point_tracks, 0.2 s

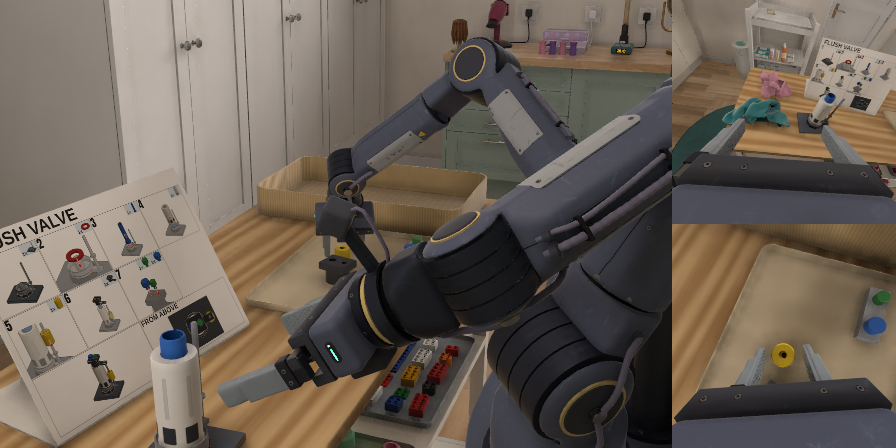R 14 51 1684, -2 64 77, 100 -3 4, 52. L -61 116 753, -76 37 53, 39 -40 83, 110. Base. Camera 670, -1 -94 -35
0: (343.6, 209.3, 1.591)
1: (324.1, 248.8, 1.682)
2: (360.2, 247.8, 1.685)
10: (371.7, 310.9, 0.690)
11: (297.1, 317.6, 0.807)
12: (230.7, 394.5, 0.699)
base: (0.000, 0.000, 0.000)

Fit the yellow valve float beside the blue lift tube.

0: (343.6, 211.4, 1.592)
1: (324.1, 250.8, 1.683)
2: (360.2, 249.8, 1.686)
10: (371.7, 311.1, 0.689)
11: (297.2, 317.6, 0.807)
12: (230.7, 394.6, 0.699)
